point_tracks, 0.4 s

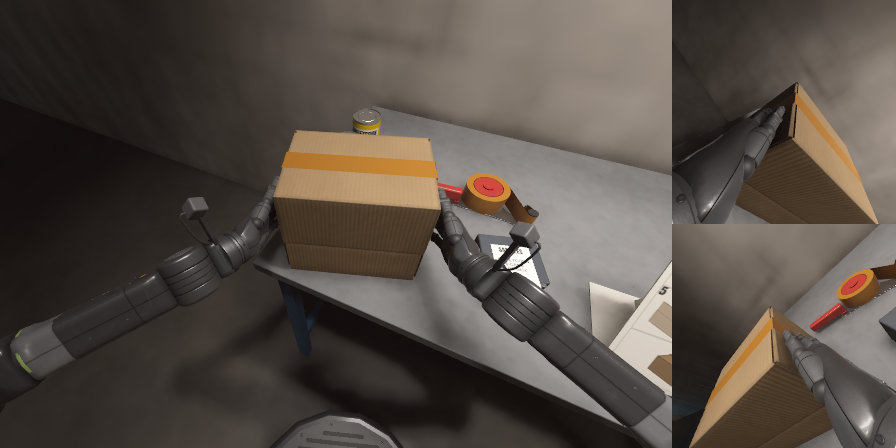R 125 -7 554, -89 -28 37, 46 -51 73, 31, tips 56 104 74, 27 145 96, 5 155 99, -18 146 96, -39 122 87. L -55 -22 568, 96 -13 24, 27 56 -78, 32, tips 56 -104 74, 27 -146 94, 5 -156 98, -18 -147 95, -40 -123 85. Base. Head 5 47. Camera 599, 0 -64 -77
0: (473.0, 238.6, 0.510)
1: (399.4, 226.5, 0.535)
2: (407.6, 212.5, 0.572)
3: (0.056, 0.104, 0.074)
4: (0.027, 0.145, 0.096)
5: (0.005, 0.155, 0.099)
6: (-0.018, 0.146, 0.096)
7: (-0.039, 0.122, 0.087)
10: (239.2, 219.6, 0.539)
11: (308.6, 219.0, 0.547)
12: (303.2, 204.2, 0.588)
13: (0.056, -0.104, 0.074)
14: (0.027, -0.146, 0.094)
15: (0.005, -0.156, 0.098)
16: (-0.018, -0.147, 0.095)
17: (-0.040, -0.123, 0.085)
base: (0.000, 0.000, 0.000)
head: (0.089, 0.820)

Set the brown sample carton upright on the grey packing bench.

0: (479.6, 220.7, 0.479)
1: (401.3, 209.0, 0.504)
2: (408.6, 197.5, 0.541)
4: (0.028, 0.143, 0.097)
5: (0.004, 0.152, 0.103)
6: (-0.018, 0.143, 0.099)
7: (-0.040, 0.123, 0.083)
10: (235.8, 201.3, 0.509)
11: (308.4, 199.9, 0.521)
12: (305.0, 190.7, 0.551)
13: (0.055, -0.104, 0.074)
14: (0.026, -0.142, 0.098)
15: (0.004, -0.150, 0.105)
16: (-0.018, -0.143, 0.099)
17: (-0.040, -0.122, 0.085)
